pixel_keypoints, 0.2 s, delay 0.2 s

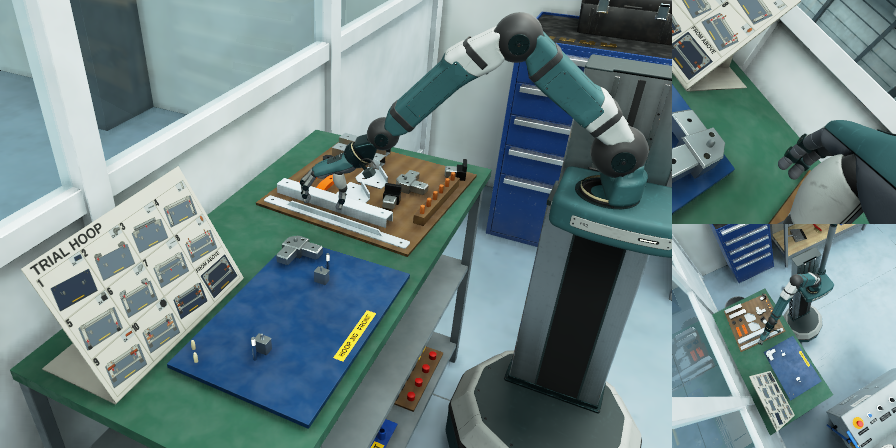R -32 -58 1564, -14 82 55, -97 -23 10, 66, tips 15 6 124, 21 87 125, 4 87 125. Base. Camera 1746, 1 -83 -55

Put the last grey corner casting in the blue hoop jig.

R532395529541444551506439540m500501500 B500500500
